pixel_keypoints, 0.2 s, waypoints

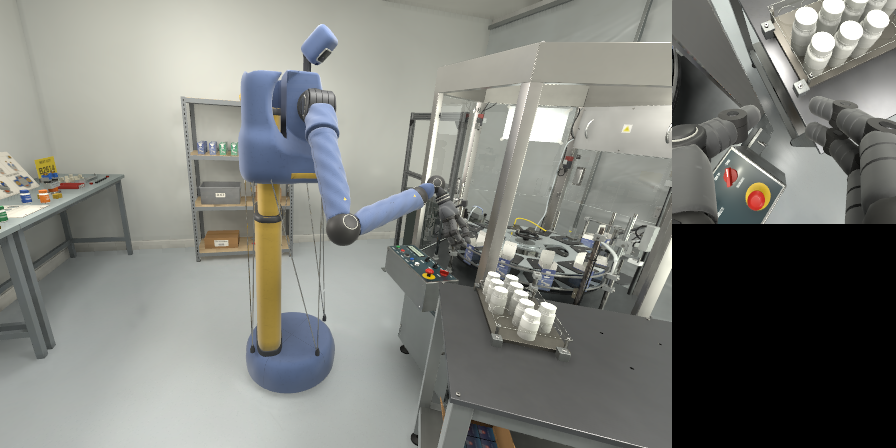R 528 72 1261, 40 91 -12, -70 21 -68, 49, tips 0 -37 177, 15 35 178, -15 35 178. Base. Camera 614, 6 -94 -32

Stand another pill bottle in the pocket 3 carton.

R619490459635528455627535456t500500500i500500500m500500500 B500500500
